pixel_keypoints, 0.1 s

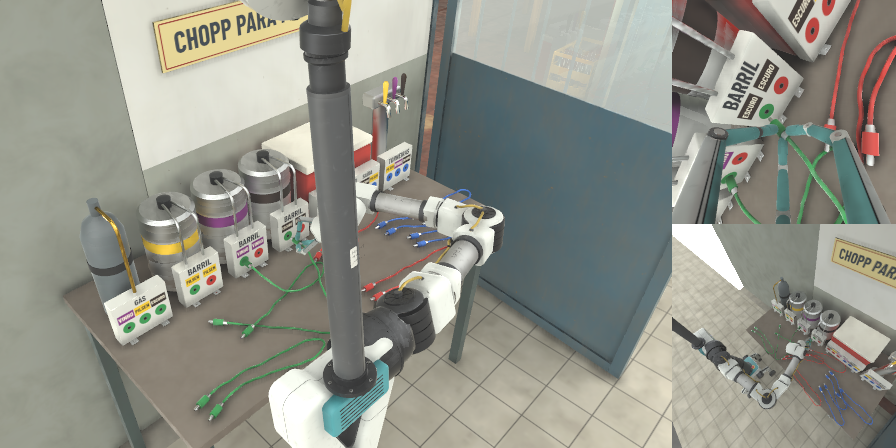R -110 60 1749, -48 29 83, 52 85 1, 12, tips 0 -17 198, 9 4 198, -10 4 198. Base. Camera 1973, 1 -79 -61

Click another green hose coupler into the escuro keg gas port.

R482512504462522504466531504t500501500i488497496m513498496 B500500500
